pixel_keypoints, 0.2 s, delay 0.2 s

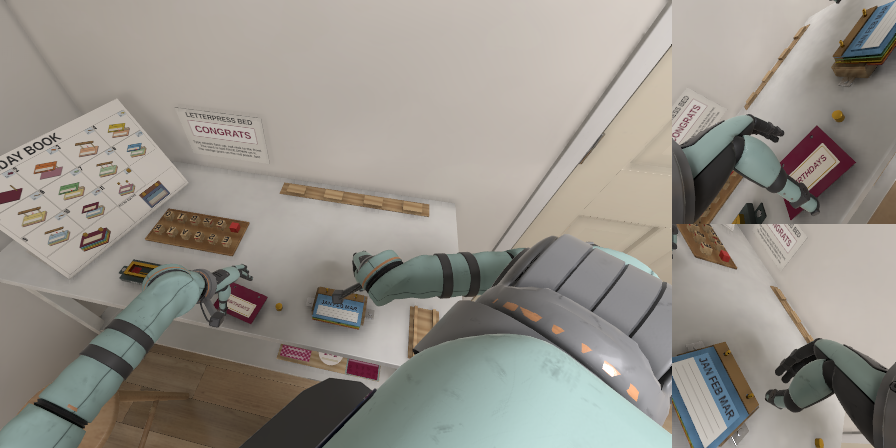R 54 127 677, -1 65 76, -11 -76 64, 21, tips 13 23 105, 18 56 105, 4 56 105. L -232 163 698, -1 65 76, -39 70 -60, 81, tips 13 10 103, 18 -89 104, 3 -90 105. Base. Head -40 49. Camera 1501, 1 -65 -76

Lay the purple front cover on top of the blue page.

R527537500524593503521573497t500501500i500500500m500500500 L387563509388632508412579508 B500500500 E500500
